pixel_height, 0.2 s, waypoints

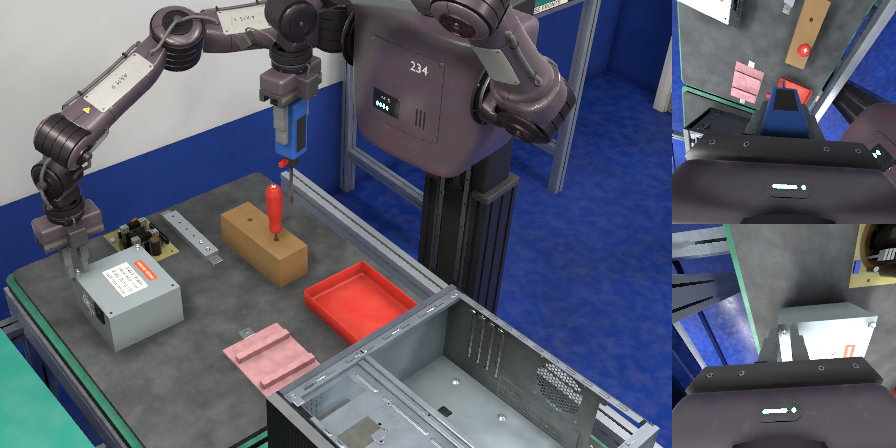R -453 1083 1273, 0 100 0, 79 0 61, 17. L -61 816 1326, -1 100 -2, 56 2 83, 42. Base. Camera 1183, 1 61 79, 100 -2 0

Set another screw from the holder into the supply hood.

R082255118499499501500 L291129368500500500490 B500500500
